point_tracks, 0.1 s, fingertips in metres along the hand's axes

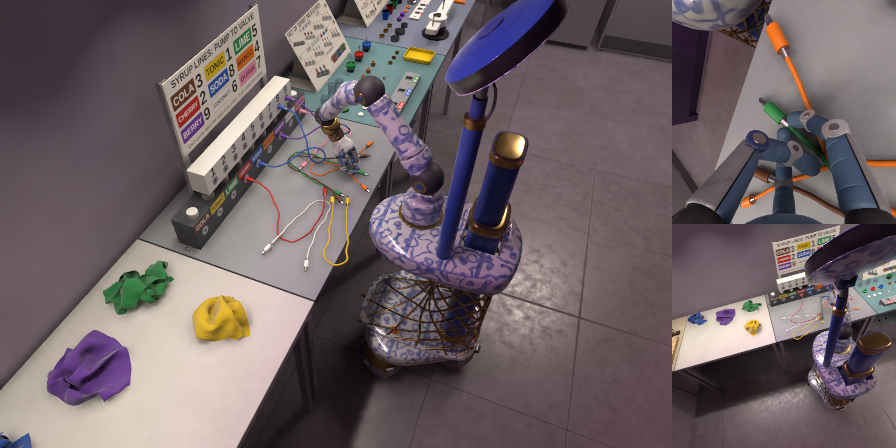R 82 -217 1949, 50 74 45, -74 9 67, 21, tips 0 28 102, 12 6 146, -11 7 146. Base. Camera 2169, -1 -67 -74
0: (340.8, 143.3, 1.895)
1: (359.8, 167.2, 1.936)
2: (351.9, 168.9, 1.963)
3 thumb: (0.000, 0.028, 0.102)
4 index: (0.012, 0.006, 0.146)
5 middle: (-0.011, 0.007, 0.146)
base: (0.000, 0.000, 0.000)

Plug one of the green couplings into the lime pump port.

0: (340.8, 143.3, 1.895)
1: (357.8, 167.6, 1.942)
2: (353.8, 168.5, 1.956)
3 thumb: (0.000, 0.028, 0.103)
4 index: (-0.001, 0.000, 0.140)
5 middle: (0.001, -0.001, 0.140)
